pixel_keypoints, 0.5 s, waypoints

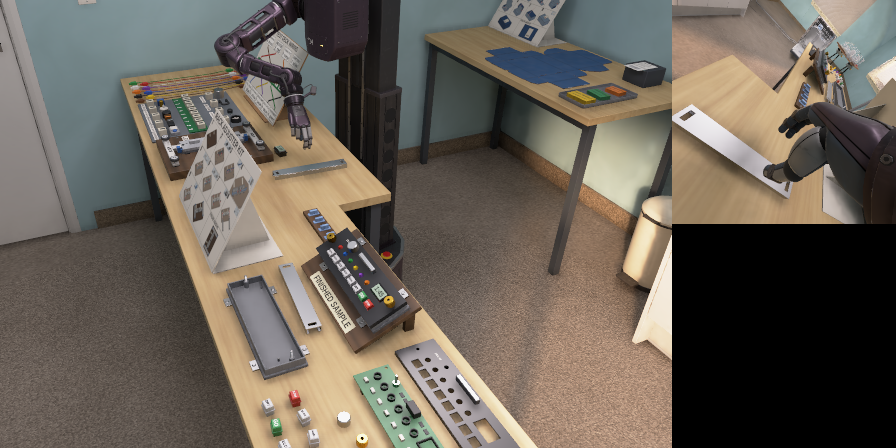R -103 -264 1910, 0 83 56, 34 52 -78, 48, tips 12 9 105, 20 70 105, 5 70 105, -8 33 55, -18 32 50. Base. Camera 1707, 0 -83 -55

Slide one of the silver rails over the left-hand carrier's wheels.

R467365528466409525471421529t500500500i500500500m500500500r500500500l501500499 B500500500
